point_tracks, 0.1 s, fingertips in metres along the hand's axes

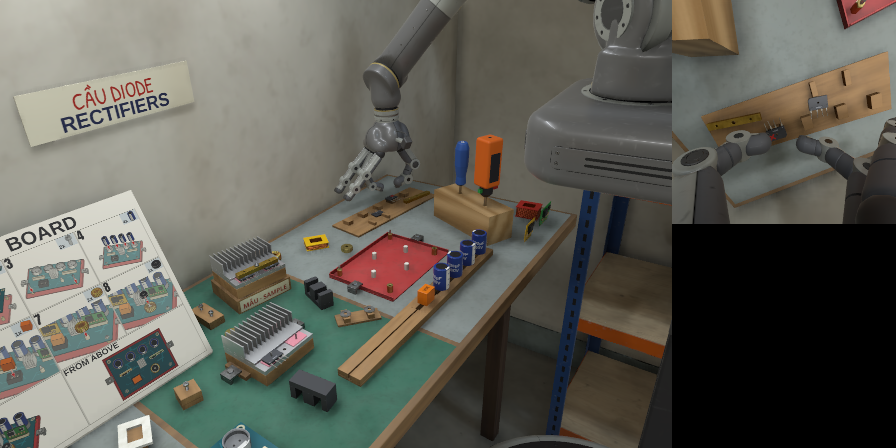R 136 -93 1331, 7 91 41, -93 21 -31, 29, tips 0 -28 158, 30 125 157, 0 25 160, -30 125 157. Base. Camera 570, -7 -89 -44
0: (386.4, 140.9, 1.282)
1: (396.4, 184.7, 1.339)
2: (379.3, 188.4, 1.323)
3 thumb: (0.000, -0.028, 0.158)
4 index: (0.030, 0.125, 0.157)
5 middle: (0.000, 0.025, 0.160)
6 ring: (-0.030, 0.125, 0.157)
base: (0.000, 0.000, 0.000)

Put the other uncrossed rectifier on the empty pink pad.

0: (387.7, 141.8, 1.276)
1: (398.3, 186.4, 1.328)
2: (379.6, 189.1, 1.319)
3 thumb: (0.000, -0.028, 0.157)
6 ring: (-0.030, 0.124, 0.156)
